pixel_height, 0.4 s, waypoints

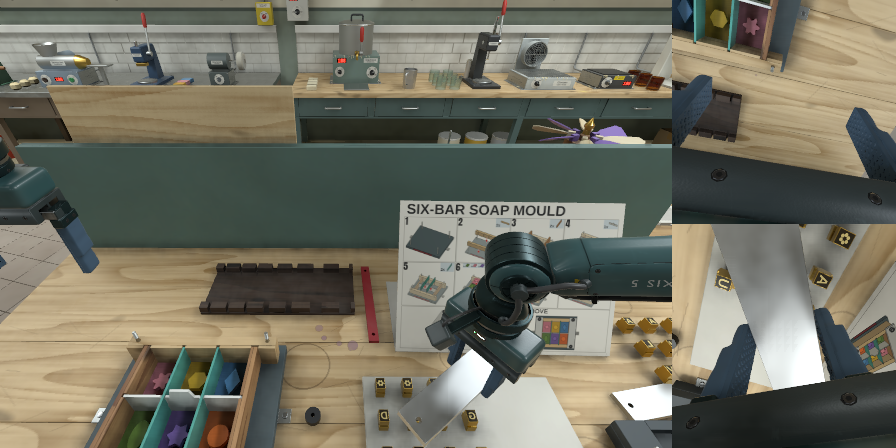R 198 455 260, 1 100 0, -58 1 82, 49. L -371 278 304, 0 100 1, -100 0 0, 110. Base. Head 0 36. Camera 594, 0 59 81, 100 0 0

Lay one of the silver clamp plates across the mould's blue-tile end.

R368370139500450501490 L038260316500500500500 B500500500
